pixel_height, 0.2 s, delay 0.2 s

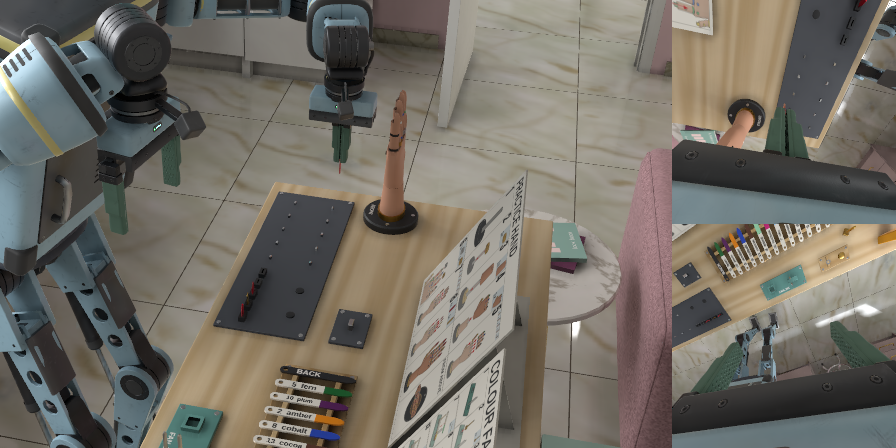R -212 671 1036, 0 100 0, -39 0 -92, 110. L 38 894 1543, -1 100 0, -98 -1 21, 1. Base. Camera 1100, 2 56 83, 100 -3 0

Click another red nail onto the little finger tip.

R145198430 L374112266500500500499 B500500500
